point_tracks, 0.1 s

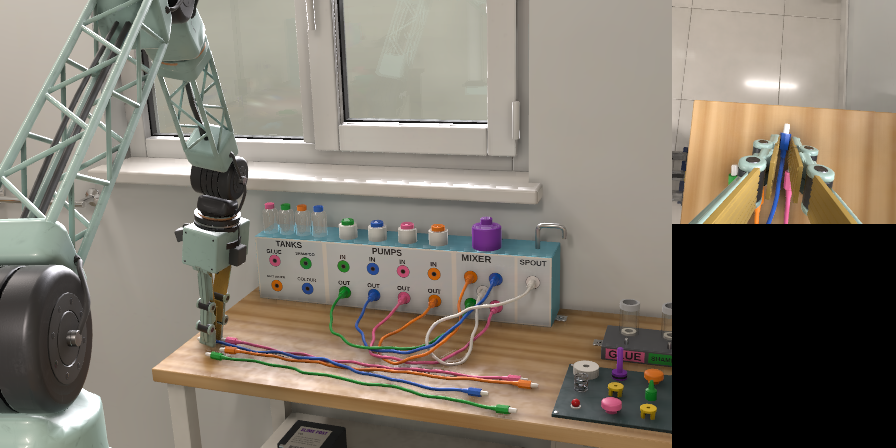R -252 220 1840, -9 93 37, 45 -29 85, 13. Camera 761, -6 -95 -29
0: (213.4, 278.2, 1.795)
1: (206.1, 334.8, 1.826)
2: (215.3, 328.4, 1.854)

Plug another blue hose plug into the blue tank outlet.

0: (213.2, 276.3, 1.794)
1: (207.7, 331.7, 1.830)
2: (213.4, 327.8, 1.847)
